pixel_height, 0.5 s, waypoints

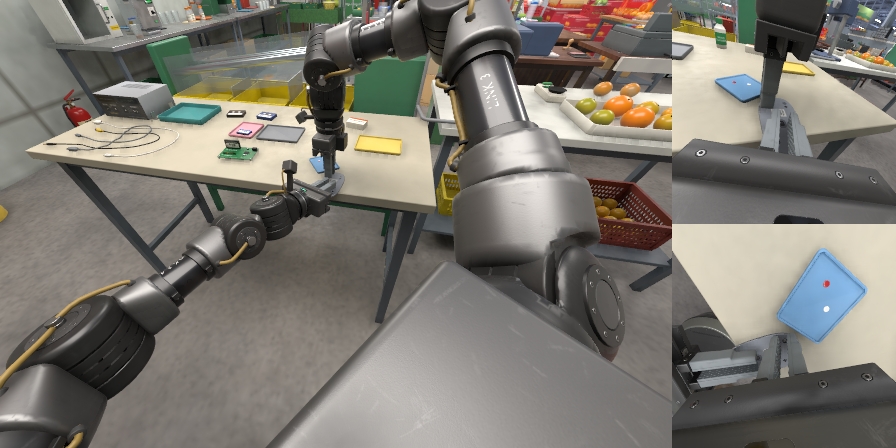R -17 388 590, 0 100 0, 35 0 94, 11. L -19 388 533, 53 19 82, 84 0 -54, 12. Camera 404, 0 71 70, 100 0 0

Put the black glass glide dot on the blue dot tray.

R329172012500500500500 L328184013499500501500
